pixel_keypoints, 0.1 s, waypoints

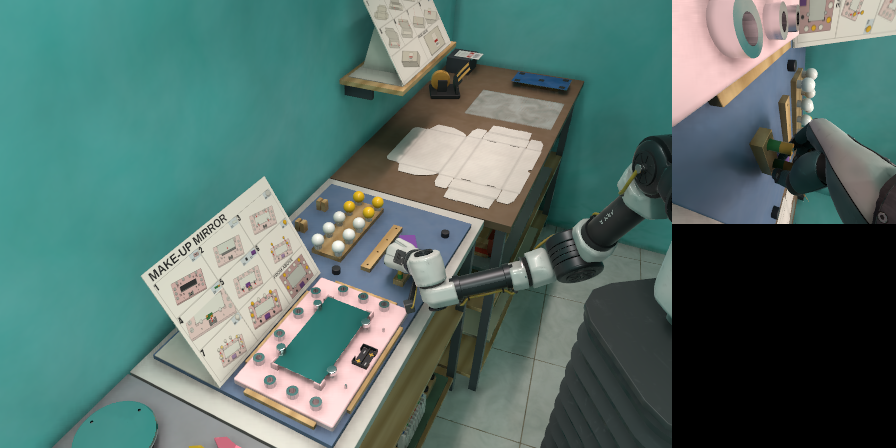R 189 103 1487, 40 11 91, -86 -28 42, 3, tips 15 34 125, 15 60 126, 6 44 74, -10 40 66, -21 39 60. Base. Camera 1024, -3 -80 -60

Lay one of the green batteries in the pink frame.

R556550497573556499567553497t502514495i503486495m500500498r500500497l500500498 B500500500
